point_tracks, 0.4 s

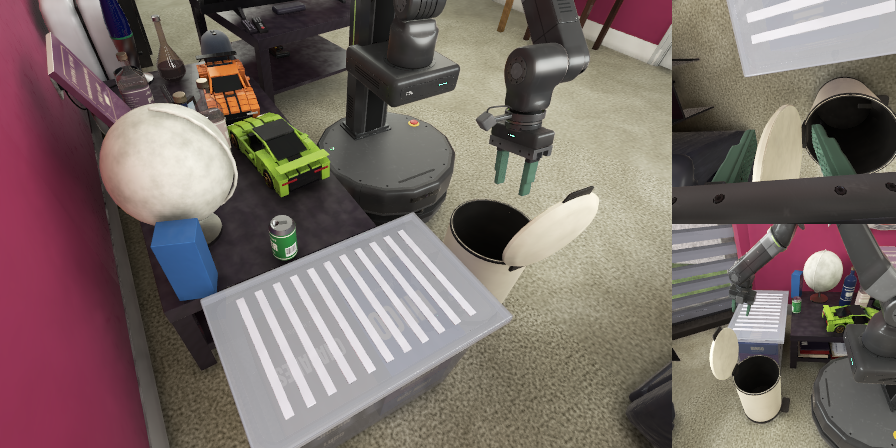R 365 -84 777, 7 85 52, -40 -45 80, 56. Camera 1137, 2 -68 -73
0: (521.5, 125.1, 0.715)
1: (525.6, 189.2, 0.747)
2: (497.4, 175.9, 0.808)

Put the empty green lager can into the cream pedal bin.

0: (470.7, 133.8, 0.730)
1: (473.6, 196.7, 0.767)
2: (448.3, 179.8, 0.829)
